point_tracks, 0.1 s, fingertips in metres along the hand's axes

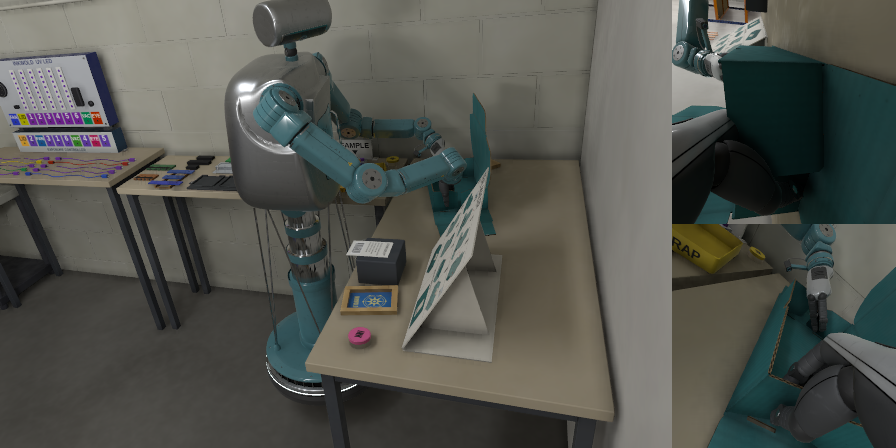R 356 -73 1691, 6 83 55, 25 -55 80, 0, tips 9 38 122, 21 45 123, 1 54 126. L 448 -188 1905, 75 66 11, 18 -35 92, 0, tips 14 -36 124, 21 -49 125, 4 -53 124. Base. Camera 811, -12 -87 -47
0: (446.4, 167.9, 1.625)
1: (444.1, 202.3, 1.683)
2: (444.6, 199.1, 1.699)
3 thumb: (0.009, 0.038, 0.122)
4 index: (0.021, 0.045, 0.123)
5 middle: (0.001, 0.054, 0.126)
10: (433.1, 149.8, 1.892)
11: (456.8, 171.0, 1.914)
12: (457.0, 172.4, 1.895)
13 thumb: (0.014, -0.036, 0.124)
14 index: (0.021, -0.049, 0.125)
15 middle: (0.004, -0.053, 0.124)
base: (0.000, 0.000, 0.000)

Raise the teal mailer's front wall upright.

0: (436.4, 167.6, 1.640)
1: (434.9, 201.6, 1.699)
2: (436.0, 198.5, 1.714)
3 thumb: (0.026, 0.074, 0.103)
4 index: (0.018, 0.027, 0.112)
5 middle: (0.005, 0.040, 0.118)
10: (430.7, 152.5, 1.910)
11: (454.8, 173.7, 1.923)
12: (454.4, 175.1, 1.905)
13 thumb: (0.016, -0.046, 0.121)
14 index: (0.020, -0.044, 0.123)
15 middle: (0.004, -0.054, 0.124)
